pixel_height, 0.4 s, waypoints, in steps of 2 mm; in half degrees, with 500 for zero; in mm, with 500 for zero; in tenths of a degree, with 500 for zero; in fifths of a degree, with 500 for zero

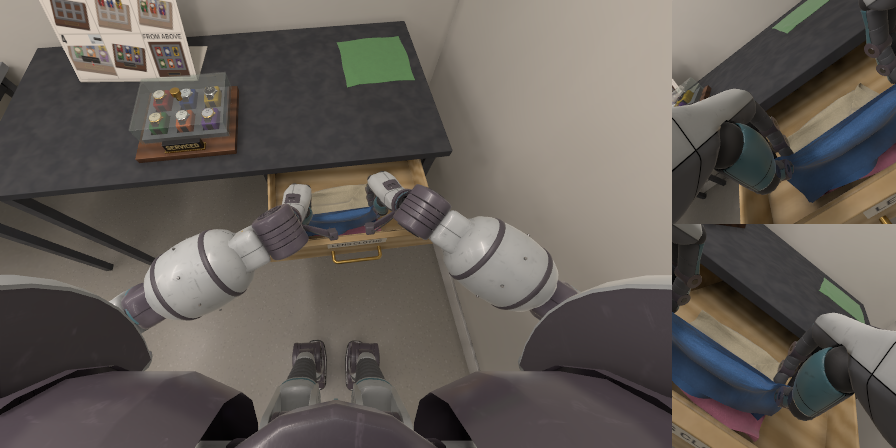R 112 677 361, -2 100 9, -24 -9 97, 1, tips 20 49 152, 30 69 153, 6 72 153. L -87 683 330, 0 100 8, 5 8 -100, 0, tips 23 -53 151, 30 -72 154, 6 -69 152. Base. Head 0 66. Camera 1522, 0 91 41, 100 0 0

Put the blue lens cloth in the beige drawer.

R371194417506500502499t503513496i499492497m500496498 L303205414506500500500t501491497i500511496m500500499 B500500500 E499500
